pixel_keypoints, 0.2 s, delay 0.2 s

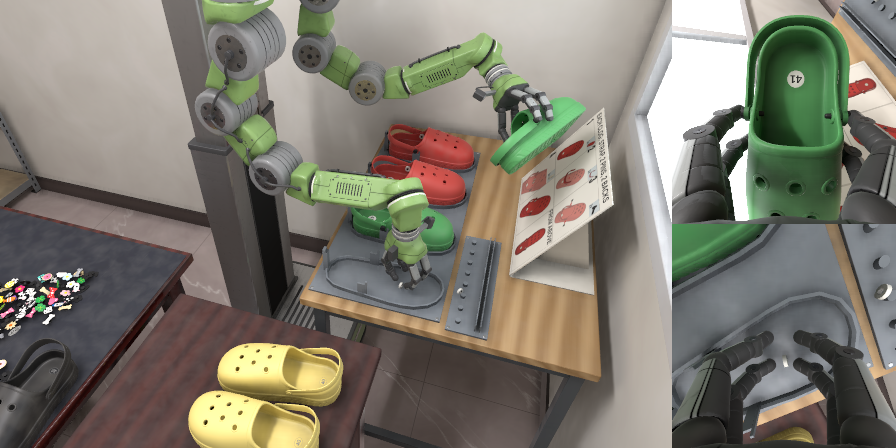R 168 124 1176, 11 70 71, 69 46 -56, 21, tips 19 -19 147, 18 19 147, -18 18 146, -18 -18 146. L 450 -218 1130, 33 85 -42, -12 48 87, 110, tips 18 74 142, 18 -51 149, -18 -42 148, -18 65 143. Base. Camera 898, -3 -75 -66

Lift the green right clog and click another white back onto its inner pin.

R567523499559570495572575508t500500500i500499500m500500500r500500500 L669301500682380494705332506t500437500i501572475m501563470r501420479 B500500500
